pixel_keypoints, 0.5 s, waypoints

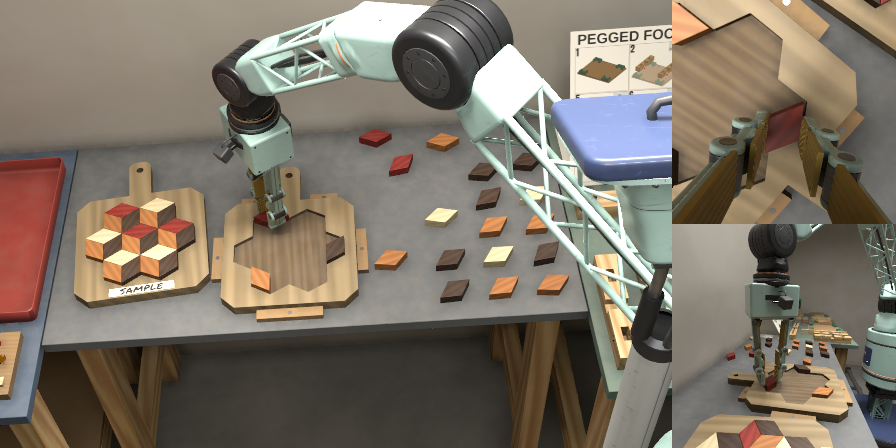R -125 -28 1923, 6 65 76, -52 -63 58, 33. Base. Camera 2285, -6 -65 -76

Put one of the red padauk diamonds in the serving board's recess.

R425410503441491501425460505 B500500500
